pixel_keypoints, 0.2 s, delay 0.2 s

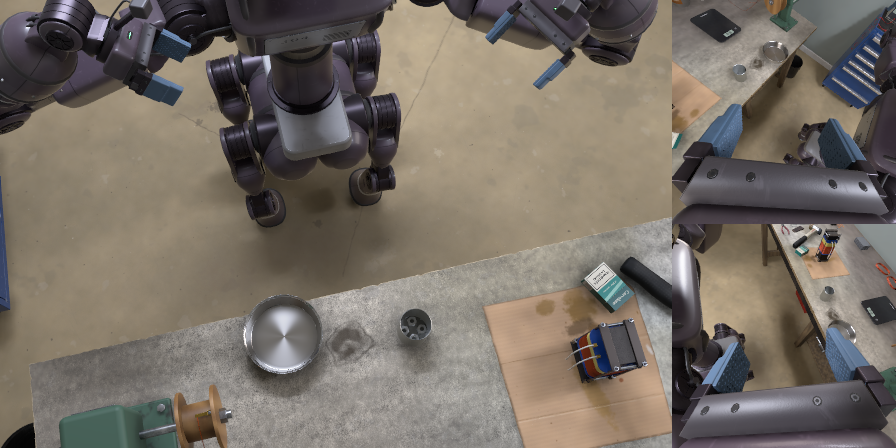R -255 -243 1110, 83 33 45, 1 79 -61, 94. L 284 -258 1086, -65 68 34, -66 -73 19, 94. Camera 1338, 0 -35 -94

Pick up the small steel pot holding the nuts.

L733172504651227504703299504
